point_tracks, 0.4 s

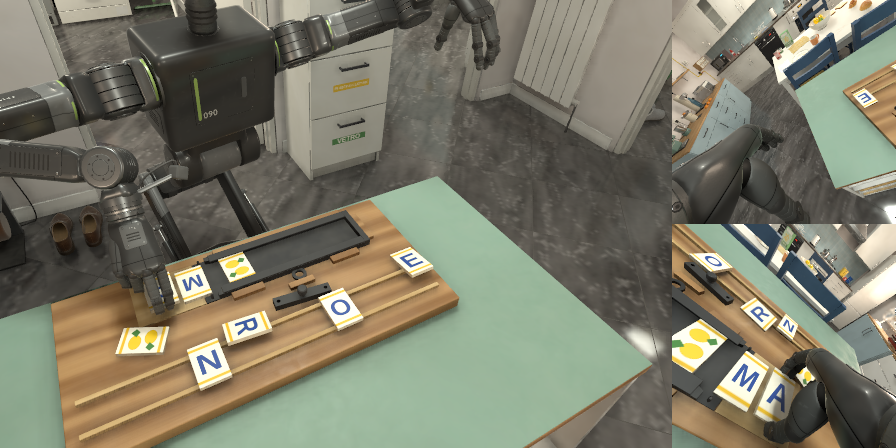R -312 114 817, -5 76 65, 47 59 -65, 71, tips 14 3 124, 23 88 125, 6 89 125, -10 43 56, -22 42 51. L 257 -354 968, -3 74 67, -62 -54 57, 96, tips 15 12 123, 21 -106 124, 4 -106 125, -13 -107 122, -28 -104 102. Base. Camera 1532, 2 -74 -67
0: (142.5, 237.5, 0.738)
1: (152.2, 270.7, 0.846)
2: (163.7, 306.0, 0.787)
3: (0.014, 0.003, 0.124)
4: (0.023, 0.088, 0.125)
5: (0.006, 0.089, 0.125)
6: (-0.010, 0.043, 0.056)
7: (-0.022, 0.042, 0.051)
10: (471.5, -8.9, 0.888)
11: (437.8, 44.2, 1.001)
12: (480.8, 62.6, 0.935)
13: (0.015, 0.012, 0.123)
14: (0.021, -0.106, 0.124)
15: (0.004, -0.106, 0.125)
16: (-0.013, -0.107, 0.122)
17: (-0.028, -0.104, 0.102)
base: (0.000, 0.000, 0.000)

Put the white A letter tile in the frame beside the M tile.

0: (155.0, 238.5, 0.751)
1: (163.9, 273.8, 0.854)
2: (174.1, 302.8, 0.805)
3: (0.014, 0.014, 0.124)
4: (0.023, 0.083, 0.125)
5: (0.006, 0.085, 0.125)
7: (-0.021, 0.041, 0.052)
